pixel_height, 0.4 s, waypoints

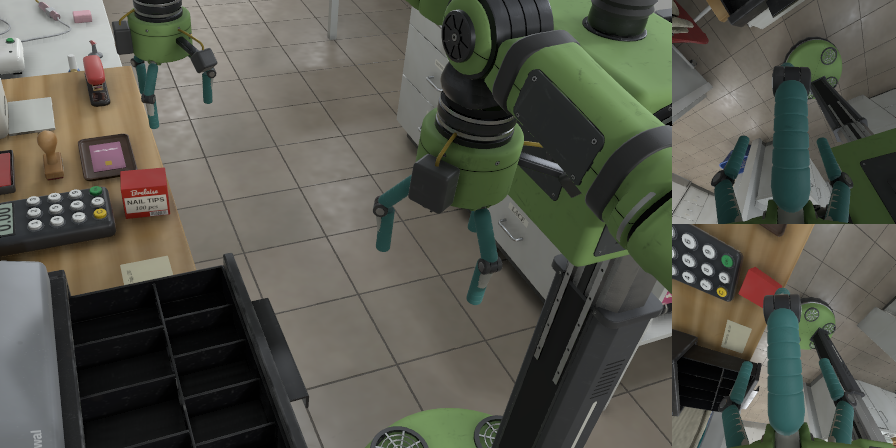R -217 530 890, 0 100 0, 18 0 98, 102. L 128 432 476, -1 100 0, -36 -1 93, 102. Camera 712, 4 64 77, 100 -6 0

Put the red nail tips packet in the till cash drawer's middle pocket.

R156122158500538500501 L470270281500500499500
